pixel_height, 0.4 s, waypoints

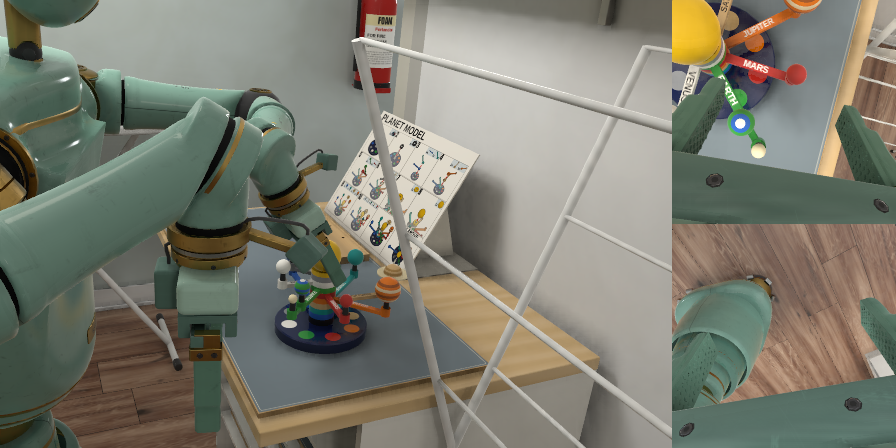R -91 356 516, 0 100 0, 15 0 -99, 110. L 9 420 914, 44 87 22, 45 0 -89, 86. Base. Camera 601, 2 36 93, 100 -7 0

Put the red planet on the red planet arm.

R209375245 L288232230501499501519 B500500500
